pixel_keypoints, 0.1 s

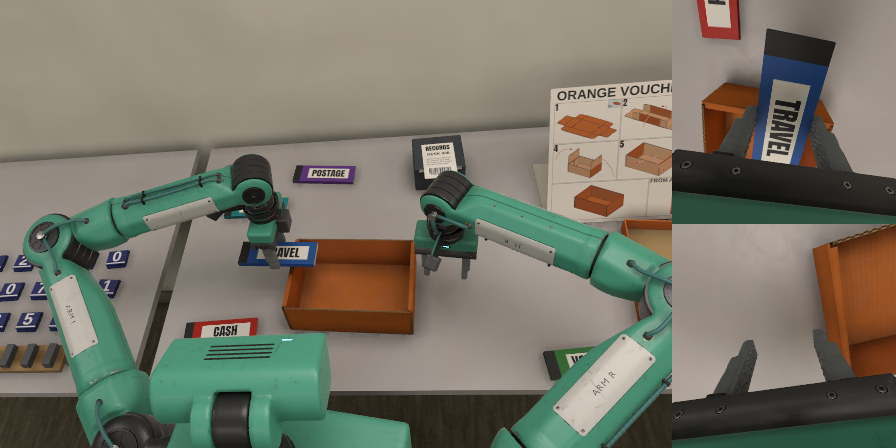R 213 89 1132, 13 64 76, -97 -8 24, 60. L -121 55 1196, 14 64 76, 11 -77 63, 55. Base. Camera 1070, -14 -63 -76

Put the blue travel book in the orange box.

R609509500629570500587564500 L456488482471525482465567485 B500500500
